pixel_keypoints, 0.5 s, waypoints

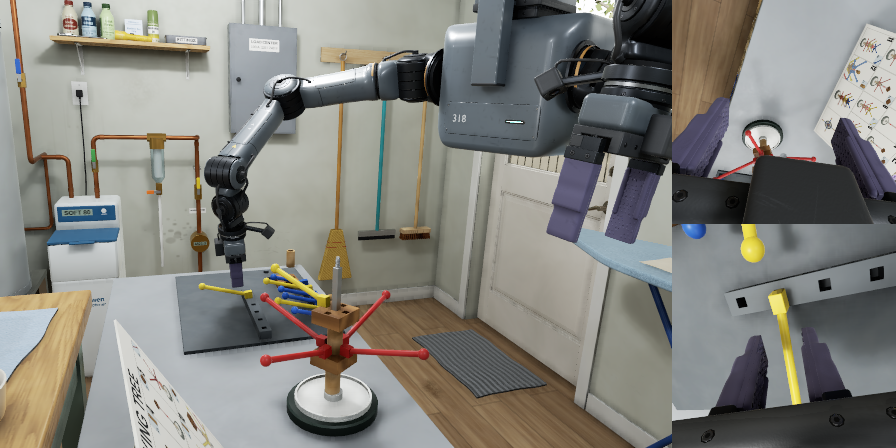R -255 138 1297, -2 89 45, 26 44 -86, 32. L 258 4 502, -19 95 23, -83 -3 -55, 94. Base. Camera 550, 4 -97 -24

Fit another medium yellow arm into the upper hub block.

R398539515401591514402607515 L796323501
